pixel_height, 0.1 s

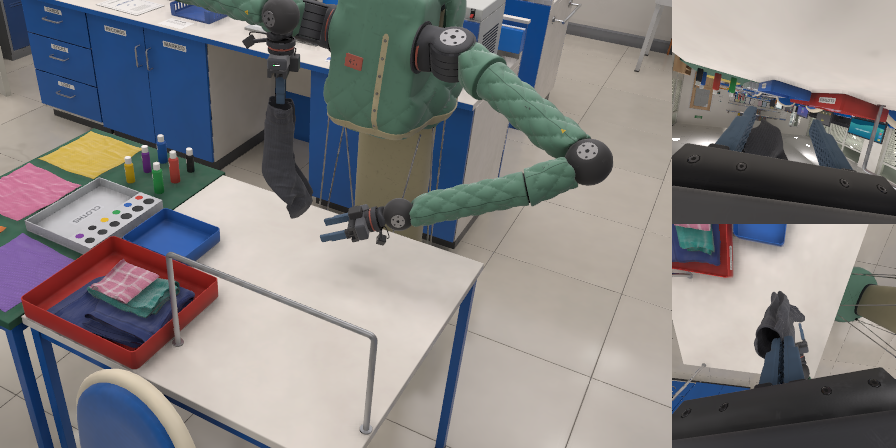R -107 755 1680, 0 100 -1, 12 1 99, 3. L 20 1138 1665, -93 36 12, -13 1 -99, 69. Base. Camera 1242, 2 56 83, 100 -4 0

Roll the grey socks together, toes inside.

R280097487500500500497 L326229104 B500500500
